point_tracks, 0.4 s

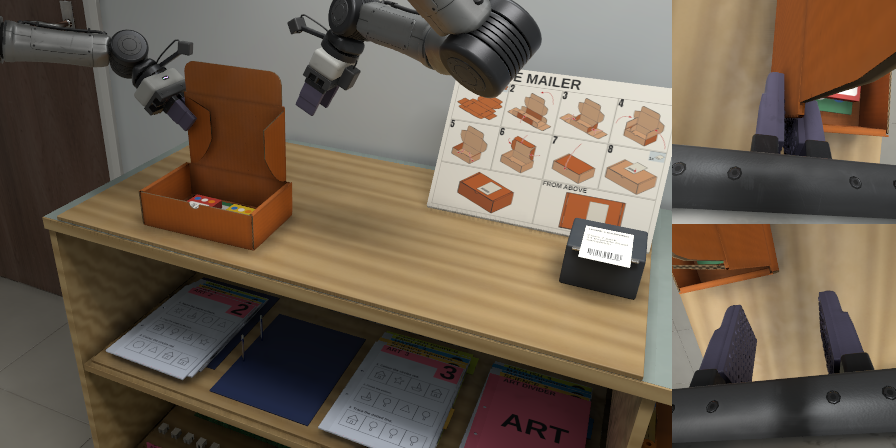R -39 -226 1204, -43 71 55, 41 -39 82, 50. L -288 -205 1292, 68 73 3, -42 42 -81, 5. Base. Camera 1404, 2 -88 -47
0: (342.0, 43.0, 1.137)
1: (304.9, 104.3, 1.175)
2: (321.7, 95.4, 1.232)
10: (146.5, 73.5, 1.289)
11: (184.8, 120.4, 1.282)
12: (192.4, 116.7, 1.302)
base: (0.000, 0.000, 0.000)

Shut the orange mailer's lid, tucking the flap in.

0: (294.3, 8.6, 1.180)
1: (270.6, 75.1, 1.197)
2: (288.4, 72.2, 1.258)
10: (146.5, 73.5, 1.289)
11: (185.5, 120.1, 1.284)
12: (191.6, 117.1, 1.300)
